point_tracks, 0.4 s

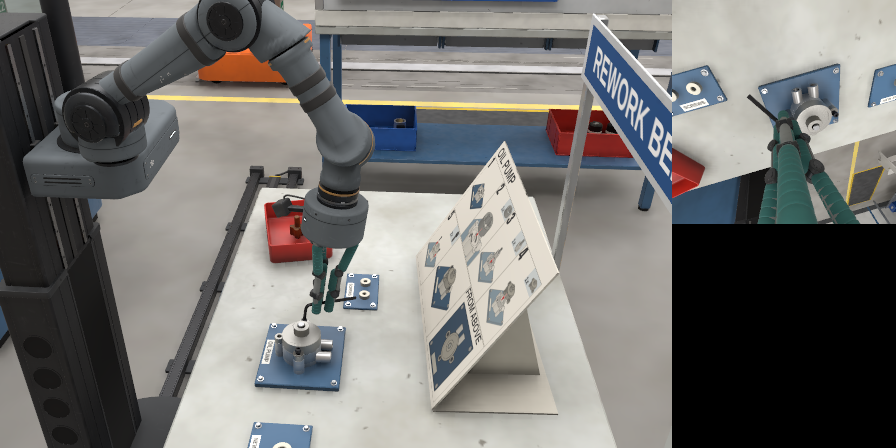R -24 134 1150, -13 87 48, 40 49 -77, 10. Camera 794, -1 -85 -52
0: (329.7, 241.7, 1.092)
1: (317.2, 297.3, 1.162)
2: (324.0, 307.7, 1.139)

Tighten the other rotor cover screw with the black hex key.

0: (326.4, 240.8, 1.090)
1: (317.7, 298.2, 1.157)
2: (322.2, 305.1, 1.141)
